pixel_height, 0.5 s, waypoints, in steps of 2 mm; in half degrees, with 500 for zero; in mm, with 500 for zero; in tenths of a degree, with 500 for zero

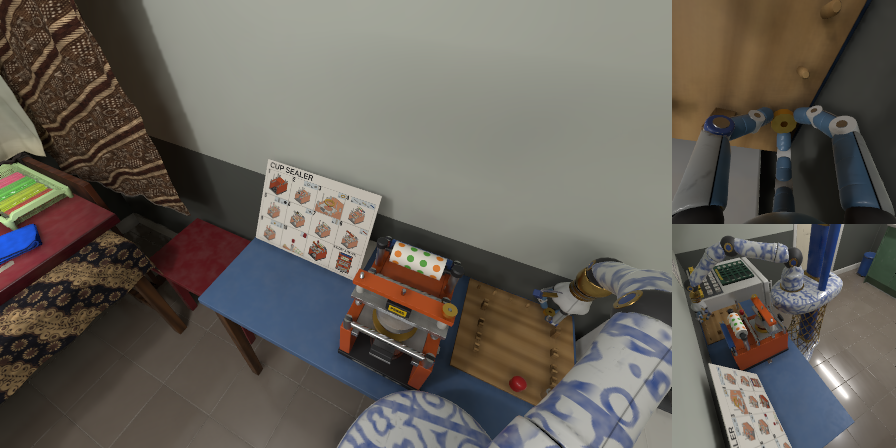R 645 818 419, 7 99 13, 59 -14 79, 26, tips 0 -23 146, 19 11 147, -17 10 147. Base. Camera 1604, 0 72 69, 100 0 0

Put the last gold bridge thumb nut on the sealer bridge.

R554308403500496499481t500525487i469482477m530483478 B500500500
